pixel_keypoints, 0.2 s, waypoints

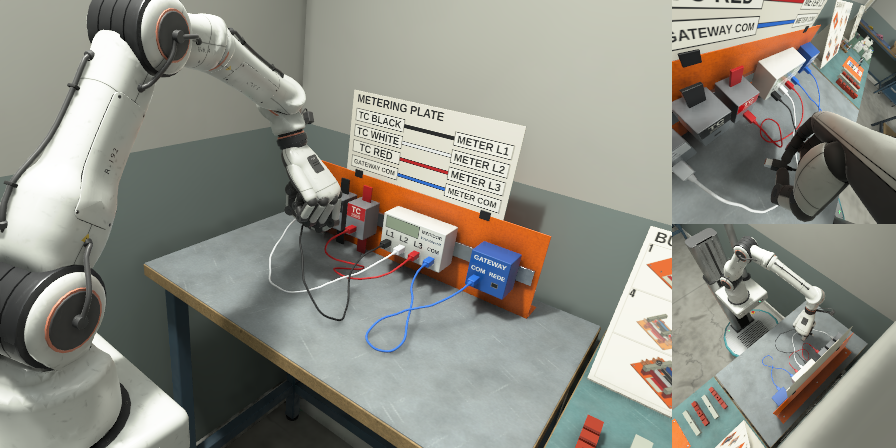R -71 6 1120, -30 80 52, 82 50 -29, 2, tips 25 50 154, 26 82 157, 9 64 89, -14 61 80, -31 59 73. Base. Camera 596, 8 -90 -42

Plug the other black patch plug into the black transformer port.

R477435508468500511472504511t501512495i502488494m500500500r500500500l501500500 B500500500
